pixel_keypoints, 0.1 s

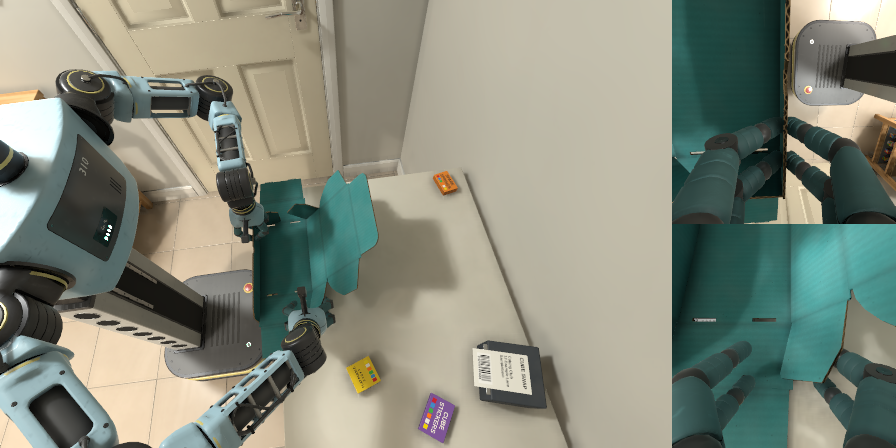R -66 214 830, -3 -9 100, 99 -15 2, 59, tips 18 -37 131, 19 38 131, -19 37 131, -19 -37 131. L -227 21 912, -3 48 87, -99 10 -9, 0, tips 19 6 130, 19 -7 130, -19 -7 130, -19 6 130. Base. Camera 1659, -6 -48 -88

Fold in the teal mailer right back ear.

R454613517447607514474600515i500499500m500500500r500500501 L409476500414510500421509500t500479488i500531479m500530480r500470480 B500500500
